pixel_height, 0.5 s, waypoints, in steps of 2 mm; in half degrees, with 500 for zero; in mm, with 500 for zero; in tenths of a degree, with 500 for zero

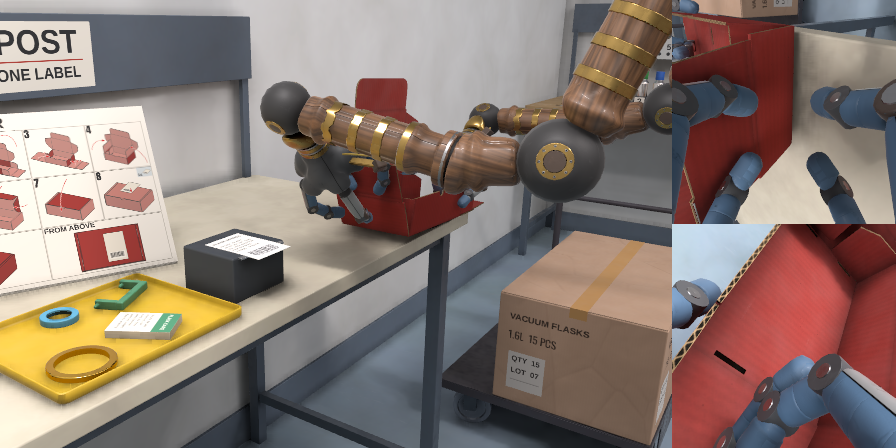R 220 369 1452, -53 51 -68, -80 -3 60, 154, tips 0 -75 179, -25 0 112, 1 98 179, 17 0 147. L 43 316 1209, 42 67 61, 31 52 -79, 64, tips 0 42 179, 41 0 179, -1 -41 179, -42 0 179. Base. Camera 1264, 0 29 96, 100 0 0

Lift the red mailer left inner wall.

R432194447500500500488t500512501i500500501m495504500r504500495 L367190478497501502501t500500500i501499501m501499500r500500500 B500500500
